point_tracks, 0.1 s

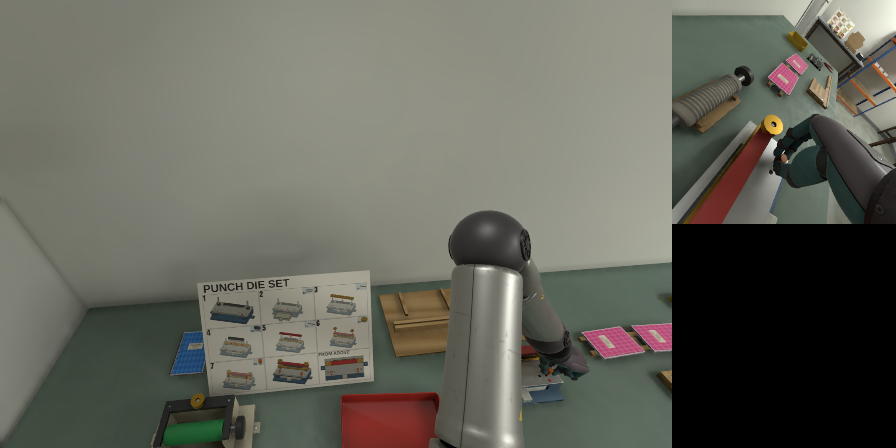R 533 363 800, 1 79 61, 98 -12 15, 5, tips 15 36 124, 24 54 125, 6 58 125, -10 43 56, -22 42 51. Base. Camera 845, 0 -79 -61
0: (568.9, 340.4, 0.727)
1: (543.4, 368.7, 0.799)
2: (552.2, 366.9, 0.802)
3: (0.015, 0.036, 0.124)
4: (0.024, 0.054, 0.125)
5: (0.006, 0.058, 0.125)
6: (-0.010, 0.043, 0.056)
7: (-0.022, 0.042, 0.051)
base: (0.000, 0.000, 0.000)

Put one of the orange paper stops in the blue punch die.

0: (570.0, 341.0, 0.727)
1: (545.3, 369.1, 0.798)
2: (552.4, 367.6, 0.801)
3: (0.015, 0.047, 0.121)
4: (0.023, 0.051, 0.123)
5: (0.006, 0.051, 0.123)
6: (-0.011, 0.042, 0.056)
